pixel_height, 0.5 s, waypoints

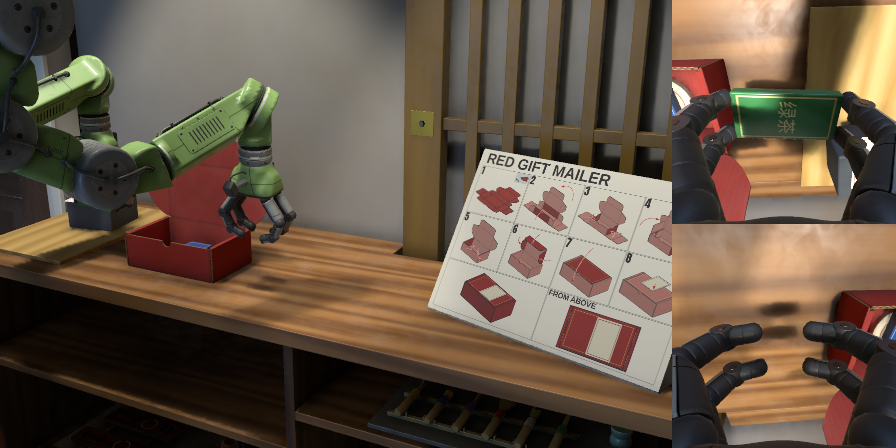R -153 470 1381, -3 99 10, -89 -7 45, 32, tips 18 -24 130, 18 23 130, -18 24 131, -18 -23 130. L -497 450 1590, -1 100 1, -85 -2 52, 95, tips 19 57 147, 18 -53 147, -18 -54 147, -18 57 146. Base. Camera 572, 0 31 95, 100 2 0

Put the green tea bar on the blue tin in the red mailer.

R258237102500500500501t500500500i500500500m500500500r500499500 L186213110499495499485t500489501i500521500m500520500r500475500 B500500500
